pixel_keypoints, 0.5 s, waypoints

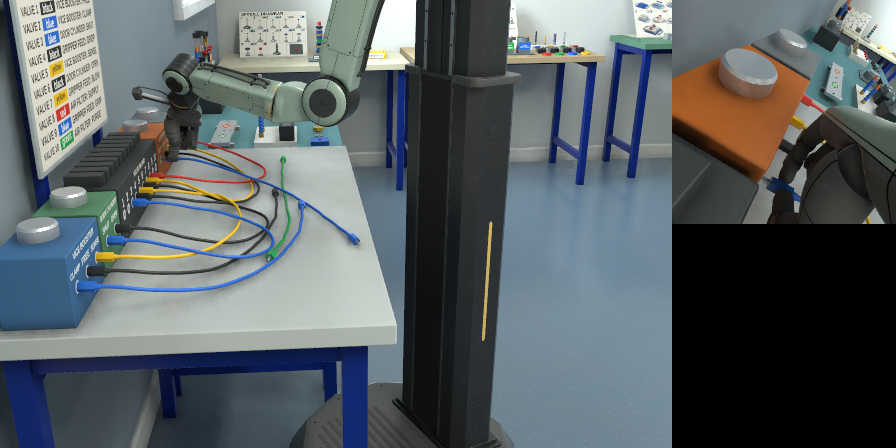R -392 -153 1746, -14 94 32, -7 -33 94, 1, tips 22 40 129, 26 67 131, 8 54 76, -13 51 67. Base. Camera 1357, -1 -94 -35

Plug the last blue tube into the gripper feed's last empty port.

R339332500335406497336402501t505520490i503483489m500501500r499501499 B500500500
